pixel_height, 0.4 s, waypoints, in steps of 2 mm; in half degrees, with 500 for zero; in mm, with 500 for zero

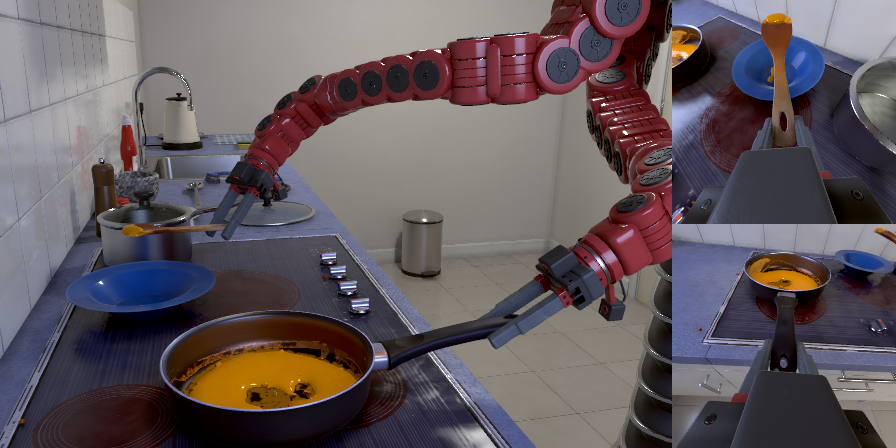R 197 337 724, -83 53 -15, -18 0 98, 33. L -213 313 1099, -42 66 -62, -83 0 56, 29. Camera 1315, 0 26 96, 100 0 0

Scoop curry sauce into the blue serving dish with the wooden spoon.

R491330489500500500495 L224226506527515479471
